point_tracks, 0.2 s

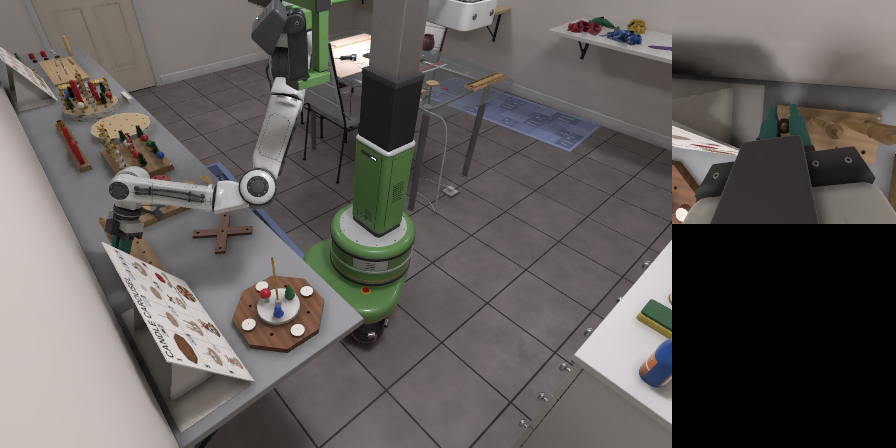R -610 92 1128, -30 92 26, -81 -39 44, 18. Base. Camera 1718, 1 -75 -66
0: (125.4, 216.5, 1.096)
1: (122.5, 258.6, 1.120)
2: (114.8, 252.9, 1.136)
base: (0.000, 0.000, 0.000)

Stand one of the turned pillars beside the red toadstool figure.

0: (125.1, 215.8, 1.095)
1: (120.4, 256.7, 1.123)
2: (116.3, 253.6, 1.131)
